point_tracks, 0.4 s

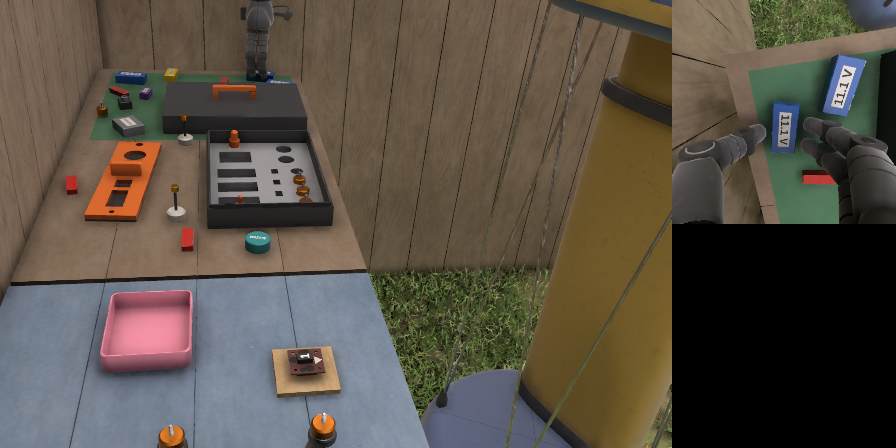R -205 -424 1770, -7 85 53, -4 52 -85, 47, tips 0 -35 177, 15 34 178, -15 34 178. Base. Camera 1412, 7 -85 -52
0: (259.0, 20.4, 1.707)
1: (260.4, 61.5, 1.798)
2: (256.9, 69.5, 1.742)
3: (0.000, -0.035, 0.177)
4: (0.015, 0.034, 0.178)
5: (-0.015, 0.034, 0.178)
base: (0.000, 0.000, 0.000)

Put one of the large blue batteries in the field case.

0: (259.3, 23.1, 1.710)
1: (260.6, 64.0, 1.802)
2: (257.2, 72.0, 1.745)
5: (-0.015, 0.033, 0.178)
